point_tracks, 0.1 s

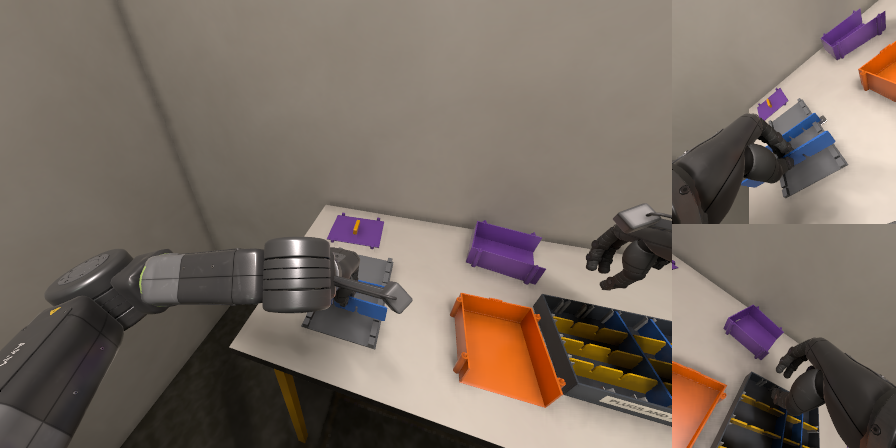R 448 84 423, 5 75 66, 37 -63 68, 22, tips 15 28 124, 24 65 125, 6 65 125, -10 40 66, -22 39 60. L 16 132 460, 5 74 67, -31 65 -70, 0, tips 15 -39 124, 24 -50 126, 6 -51 125, -10 -41 58, -20 -38 54. Base. Camera 498, -1 -80 -60
0: (660.8, 218.8, 0.344)
1: (607.6, 283.1, 0.409)
2: (598.5, 263.8, 0.438)
3: (0.015, 0.028, 0.124)
4: (0.024, 0.065, 0.125)
5: (0.006, 0.065, 0.125)
6: (-0.010, 0.040, 0.066)
7: (-0.022, 0.039, 0.060)
10: (342.0, 251.4, 0.380)
11: (342.3, 300.3, 0.453)
12: (345.4, 291.0, 0.467)
13: (0.015, -0.039, 0.124)
14: (0.024, -0.050, 0.126)
15: (0.006, -0.051, 0.125)
16: (-0.010, -0.041, 0.058)
17: (-0.020, -0.038, 0.054)
base: (0.000, 0.000, 0.000)

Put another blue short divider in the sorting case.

0: (660.8, 218.8, 0.344)
1: (607.6, 283.2, 0.409)
2: (598.5, 263.7, 0.438)
7: (-0.021, 0.039, 0.059)
10: (342.2, 247.4, 0.375)
11: (342.3, 297.5, 0.448)
12: (345.5, 288.2, 0.462)
13: (0.020, -0.076, 0.103)
14: (0.017, -0.030, 0.115)
15: (0.004, -0.032, 0.113)
16: (-0.010, -0.041, 0.057)
17: (-0.020, -0.038, 0.055)
